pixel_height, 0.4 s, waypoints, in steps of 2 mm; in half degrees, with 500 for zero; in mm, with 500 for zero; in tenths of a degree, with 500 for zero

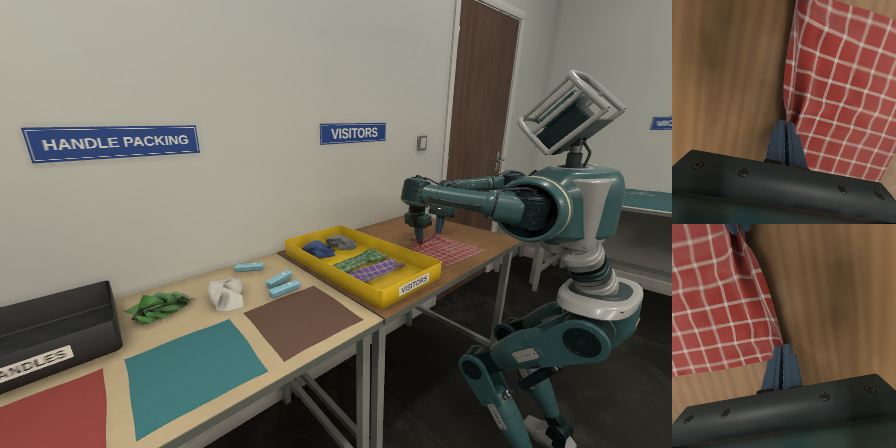R 475 474 1362, -14 98 -12, -61 1 79, 2. L 357 475 1253, 16 98 9, 59 -2 -80, 2. Base. Camera 1287, -1 30 95, 100 2 0

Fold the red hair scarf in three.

R442225420513503510498 L423234420513496511498 B500500500
